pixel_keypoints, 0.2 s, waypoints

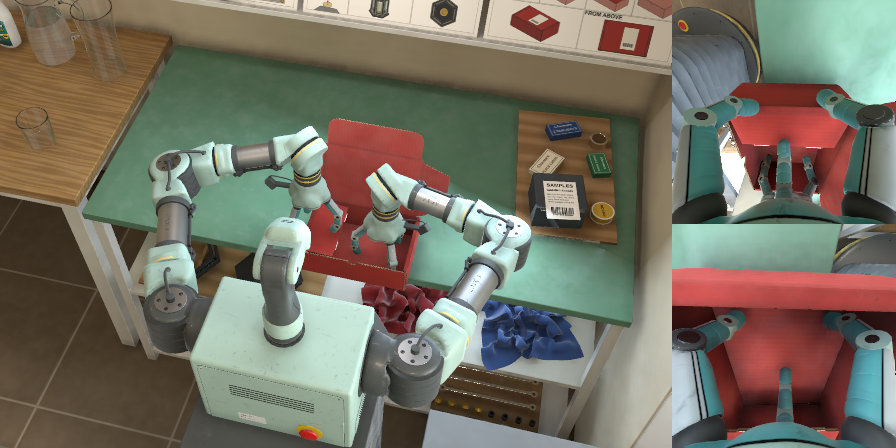R 109 68 1895, 0 63 78, -68 57 -46, 97, tips 0 -56 146, 47 30 147, -49 31 147. L -54 -1 1868, 4 66 75, -26 -71 65, 75, tips 0 49 147, 30 -23 142, -43 -25 147. Base. Camera 1553, -1 -62 -79

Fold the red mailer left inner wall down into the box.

R548495501560523500530564502t500498501i495498501m500498500 L471451503469476506481530501t500501500i528491507m499500500
